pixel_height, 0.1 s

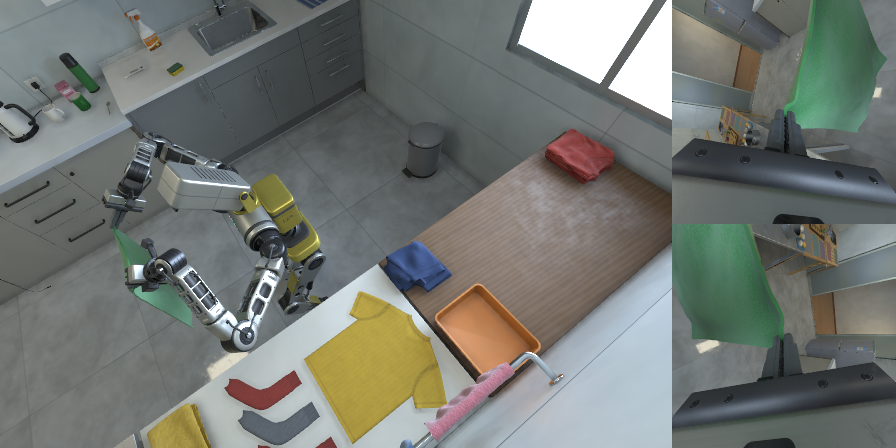R -877 840 555, -61 54 -58, -45 -84 -31, 3. L -730 840 335, -87 49 -8, 45 84 30, 3. Base. Camera 1345, -12 86 50, 99 14 0

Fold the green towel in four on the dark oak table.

R113223505500500500501 L133283505500500500499 B465500500
